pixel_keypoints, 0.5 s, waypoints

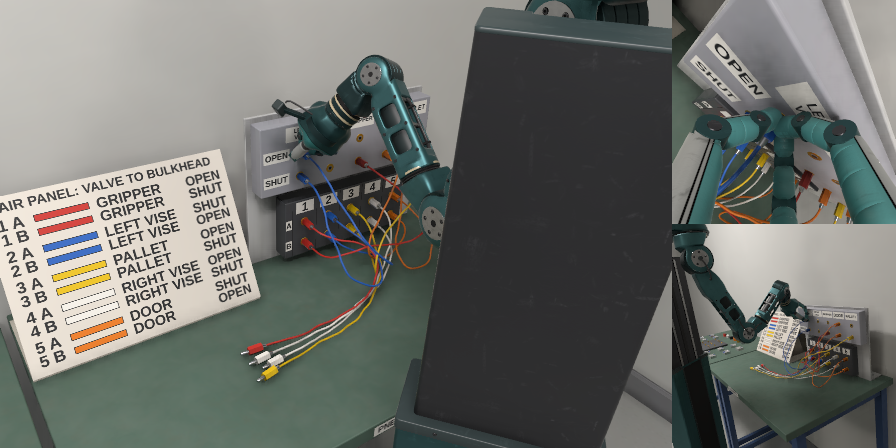R -63 -150 1180, -40 19 90, 62 -66 42, 0, tips 0 -11 151, -1 -1 146, -12 7 151. Base. Camera 739, 5 -86 -50

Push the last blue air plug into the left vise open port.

R489354503462388503469379503t500493499i513508502m499501497 B500500500
